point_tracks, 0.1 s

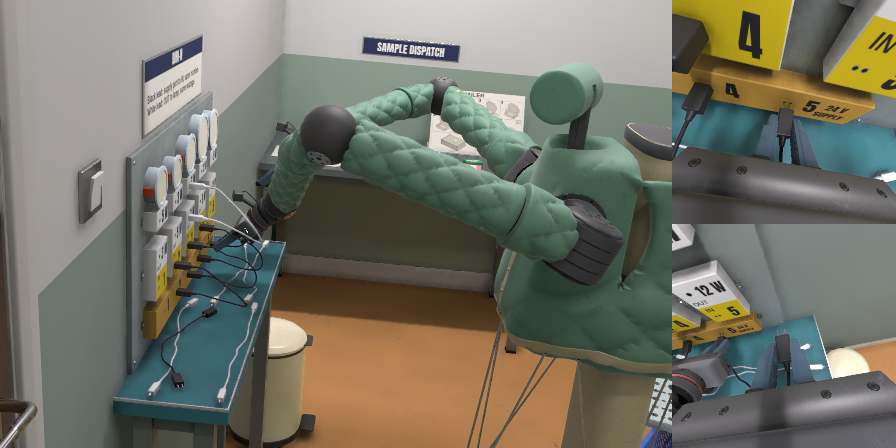R -197 -120 2198, -76 60 25, 6 -32 94, 17. L -305 55 2076, -80 53 26, 9 -33 94, 17. Base. Camera 1591, 8 -94 -33
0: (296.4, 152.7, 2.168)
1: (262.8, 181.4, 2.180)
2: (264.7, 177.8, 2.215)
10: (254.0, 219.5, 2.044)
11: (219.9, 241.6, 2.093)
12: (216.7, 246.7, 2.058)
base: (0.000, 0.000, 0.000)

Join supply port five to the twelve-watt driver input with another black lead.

0: (296.4, 152.7, 2.167)
1: (263.3, 180.5, 2.188)
2: (264.3, 178.6, 2.207)
10: (249.5, 218.8, 2.044)
11: (214.8, 241.9, 2.085)
12: (212.9, 244.8, 2.066)
